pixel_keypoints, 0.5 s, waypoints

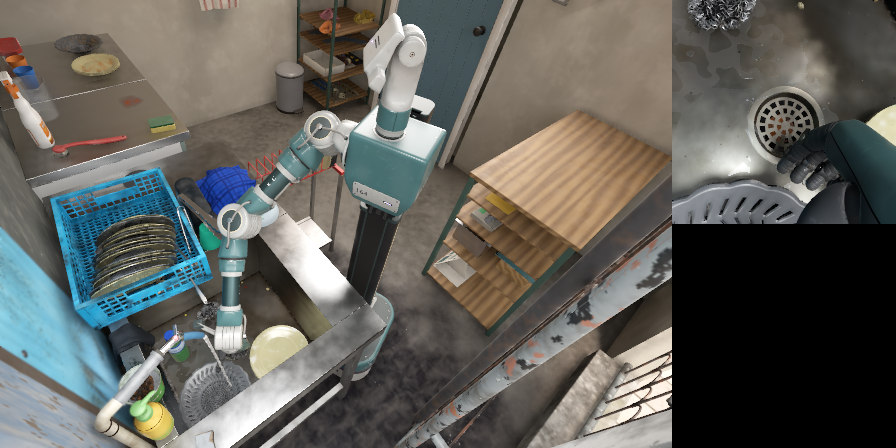R -362 445 1139, -36 87 34, 18 -29 94, 57, tips 15 11 124, 21 83 125, 4 83 125, -13 83 122, -28 85 109. Base. Camera 1251, 9 -66 -75

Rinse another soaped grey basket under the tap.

R398666511383721508395695515t500500500i500500500m500500500r500500500l500500500 B500500501
